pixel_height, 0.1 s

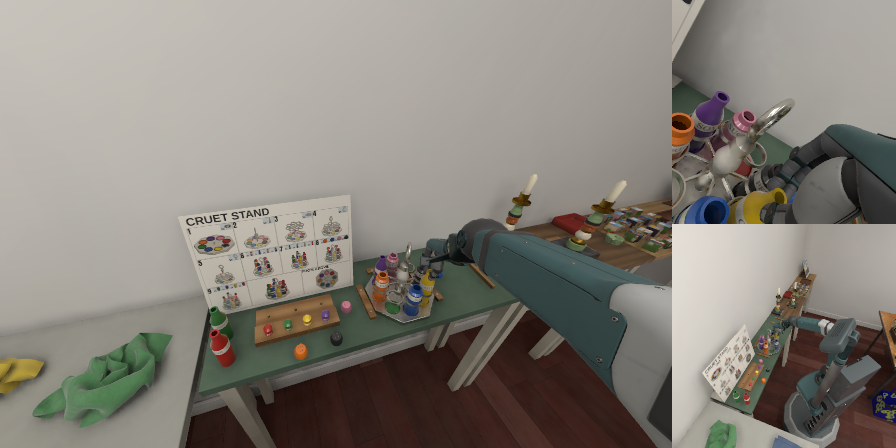R 252 437 425, 3 100 4, 8 -4 100, 10, tips 16 34 124, 24 60 125, 7 60 125. Base. Camera 571, 0 55 83, 100 0 0

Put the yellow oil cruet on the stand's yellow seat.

R429273126500500500490t501516495i499491497m499491496 B500500500
